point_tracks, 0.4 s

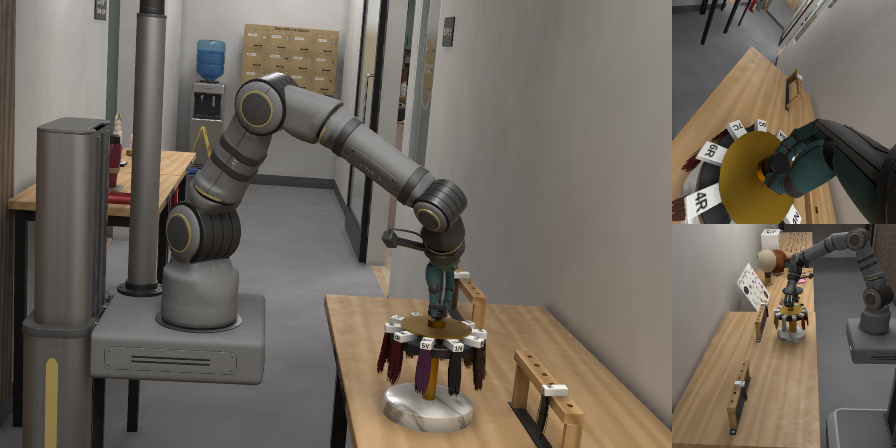R 167 139 1480, -8 98 19, 35 -15 92, 24, tips 12 20 104, 18 57 105, 4 58 104. Base. Camera 594, 8 -98 -19
0: (443.6, 236.2, 1.457)
1: (432.8, 310.5, 1.459)
2: (439.5, 304.2, 1.500)
3: (0.012, 0.020, 0.104)
4: (0.018, 0.057, 0.105)
5: (0.004, 0.058, 0.104)
base: (0.000, 0.000, 0.000)

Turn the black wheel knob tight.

0: (444.6, 236.2, 1.458)
1: (428.3, 307.1, 1.476)
2: (445.0, 307.2, 1.485)
3: (0.014, 0.036, 0.100)
4: (0.018, 0.050, 0.103)
5: (0.004, 0.055, 0.104)
